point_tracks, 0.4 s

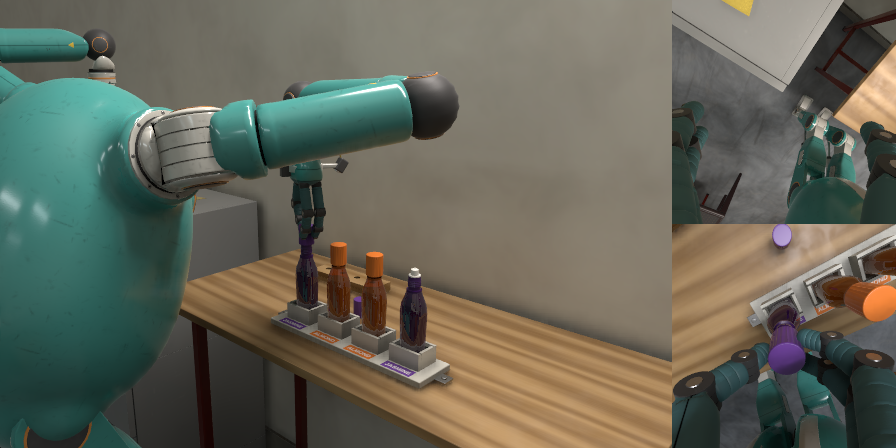R -57 9 1157, 1 97 23, 37 21 -90, 19, tips 0 -18 145, 12 18 147, -12 17 147. L -535 -176 1447, 0 97 25, 97 7 -24, 126, tips 0 75 145, 12 -74 147, -12 -74 147. Base. Camera 501, 0 -97 -26
0: (303.5, 163.9, 1.129)
1: (301.4, 225.3, 1.174)
2: (308.3, 229.8, 1.139)
3: (0.000, -0.018, 0.145)
4: (0.012, 0.018, 0.147)
5: (-0.012, 0.017, 0.147)
10: (102.6, 95.8, 1.417)
11: (134.9, 149.1, 1.430)
12: (80.3, 146.7, 1.465)
13: (0.000, 0.075, 0.145)
14: (0.012, -0.074, 0.147)
15: (-0.012, -0.074, 0.147)
base: (0.000, 0.000, 0.000)

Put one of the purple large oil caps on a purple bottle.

0: (304.2, 173.4, 1.134)
1: (303.4, 234.9, 1.173)
2: (306.8, 238.0, 1.151)
3: (0.000, -0.001, 0.138)
4: (0.012, 0.004, 0.142)
5: (-0.012, 0.004, 0.142)
10: (102.5, 95.9, 1.417)
11: (134.9, 149.2, 1.430)
12: (80.3, 146.8, 1.465)
